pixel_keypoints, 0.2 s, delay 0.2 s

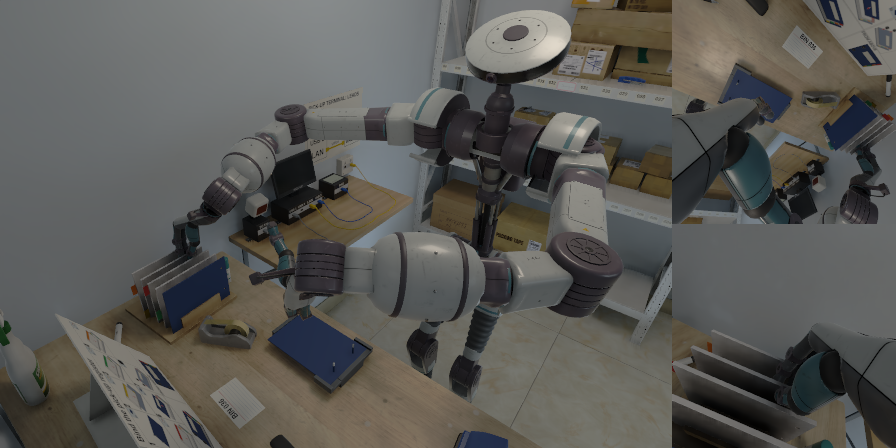R -457 94 1283, -15 92 36, -81 -32 49, 0, tips 21 49 153, 34 69 155, 9 70 154. L -121 88 900, -42 -40 81, -14 -86 -49, 119, tips 21 45 130, 30 -160 131, 6 -160 131. Base. Camera 916, 1 -85 -52

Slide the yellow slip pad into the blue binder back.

R351485497353540496349537496t504527488i497484493m499488494 L463604500t500496503i500504504m500503504 B500500500
